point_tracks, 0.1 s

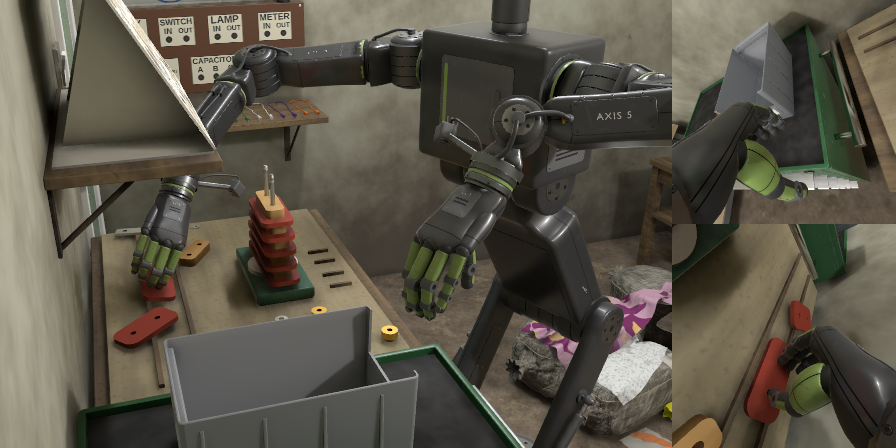R -312 88 1296, -41 85 32, 18 42 -89, 34, tips 15 23 124, 21 72 126, 4 71 125, -13 72 121, -28 73 109. L 132 84 926, 2 92 40, 78 -26 56, 78, tips 15 0 124, 21 -93 126, 4 -93 125, -13 -94 122, -27 -93 108. Base. Camera 630, -1 -92 -40
0: (180.9, 214.9, 1.258)
1: (157.6, 266.2, 1.320)
2: (156.6, 281.0, 1.272)
3: (0.015, 0.023, 0.124)
4: (0.021, 0.072, 0.126)
5: (0.004, 0.071, 0.125)
6: (-0.013, 0.072, 0.121)
7: (-0.028, 0.073, 0.109)
10: (444.4, 201.2, 0.878)
11: (467.2, 278.2, 0.954)
12: (412.1, 302.8, 0.899)
13: (0.015, 0.000, 0.124)
14: (0.021, -0.093, 0.126)
15: (0.004, -0.093, 0.125)
16: (-0.013, -0.094, 0.122)
17: (-0.027, -0.093, 0.108)
base: (0.000, 0.000, 0.000)

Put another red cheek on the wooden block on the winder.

0: (180.4, 215.5, 1.258)
1: (157.2, 266.6, 1.321)
2: (156.1, 281.5, 1.273)
4: (0.020, 0.072, 0.126)
10: (444.0, 201.4, 0.878)
11: (467.0, 278.2, 0.954)
12: (411.5, 303.0, 0.898)
16: (-0.013, -0.093, 0.122)
17: (-0.027, -0.095, 0.108)
